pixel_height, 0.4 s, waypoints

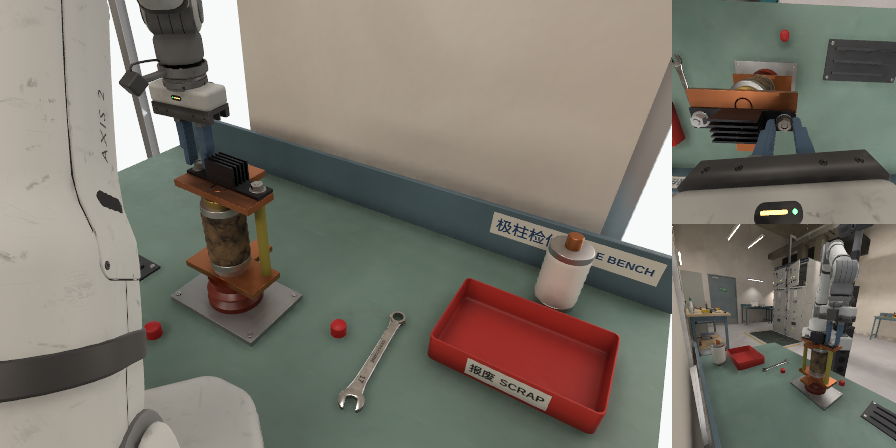R -220 330 676, 0 100 0, -89 0 45, 24. Base. Camera 594, 0 56 83, 100 0 0

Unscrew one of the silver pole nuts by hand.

R199157263500597500500 B500500500
